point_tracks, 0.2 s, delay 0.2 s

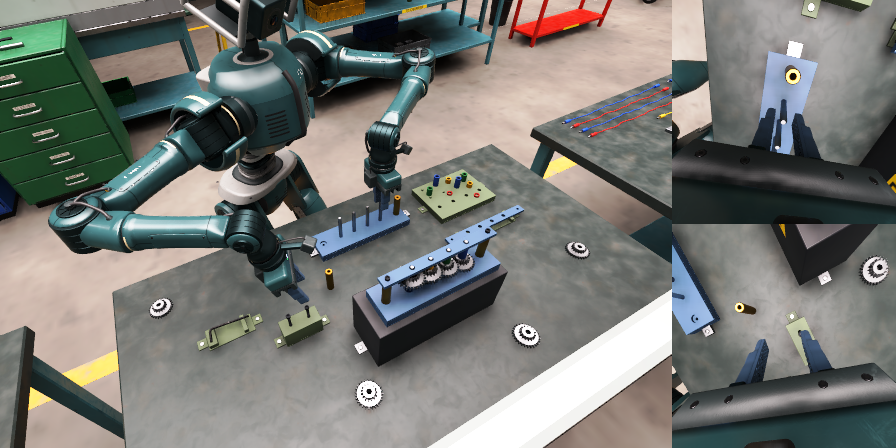R -76 136 780, 38 59 71, 22 69 -69, 46. L 124 -61 1000, 6 68 73, 44 64 -64, 25. Base. Camera 779, -6 -69 -72
0: (271.2, 257.1, 0.694)
1: (297.3, 274.1, 0.802)
2: (301.9, 299.3, 0.757)
10: (381.4, 165.8, 0.912)
11: (384.5, 205.6, 0.985)
12: (376.1, 195.9, 1.014)
base: (0.000, 0.000, 0.000)

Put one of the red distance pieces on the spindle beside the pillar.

0: (271.2, 257.0, 0.694)
1: (297.3, 274.1, 0.802)
2: (301.9, 299.2, 0.757)
10: (408.3, 149.7, 0.915)
11: (408.3, 191.1, 0.987)
12: (401.5, 181.1, 1.017)
